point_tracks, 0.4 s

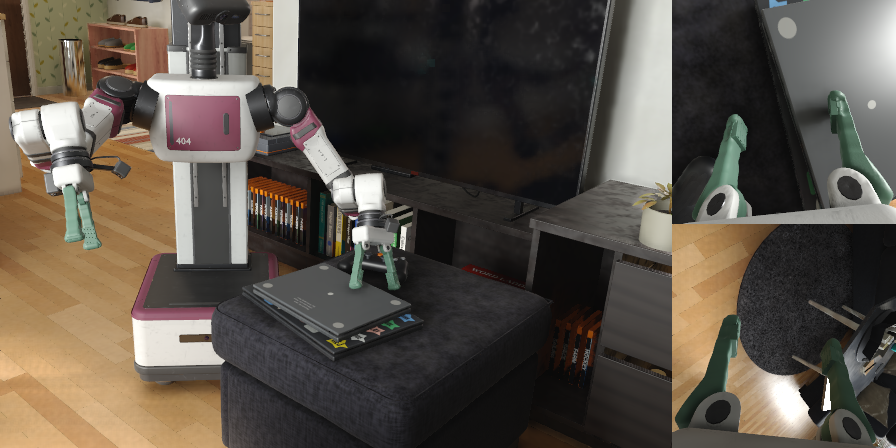R -433 25 1164, 20 97 -12, 10 -14 -98, 100. L 84 129 1456, 3 98 -18, -75 -9 -65, 100. Camera 1047, 4 -94 -34
0: (71.8, 170.3, 1.178)
1: (91.5, 241.7, 1.223)
2: (73.0, 233.2, 1.105)
10: (371.9, 227.8, 1.477)
11: (353.8, 281.9, 1.416)
12: (393.8, 283.8, 1.495)

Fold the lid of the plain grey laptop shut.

0: (72.5, 170.9, 1.177)
1: (92.1, 242.3, 1.222)
2: (73.8, 234.0, 1.104)
10: (367.8, 202.3, 1.476)
11: (351.0, 257.1, 1.421)
12: (391.5, 257.3, 1.499)
